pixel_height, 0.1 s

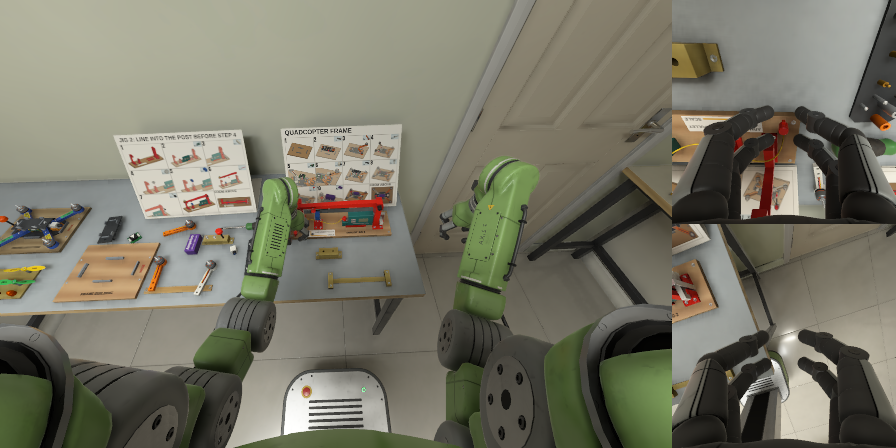R 341 570 387, 6 98 19, 97 -1 -24, 32, tips 19 -24 147, 18 24 147, -18 24 147, -18 -24 146. L -144 699 468, -1 98 17, -100 0 -4, 22, tips 19 19 146, 18 -19 147, -18 -19 146, -18 20 146. Base. Head -2 54. Camera 741, 0 81 59, 100 0 0

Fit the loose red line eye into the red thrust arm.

R455231171500500500501t500500500i500500500m500500500r500500500 L294235027500500500501t500500500i500500500m500500500r500500500 B500500500
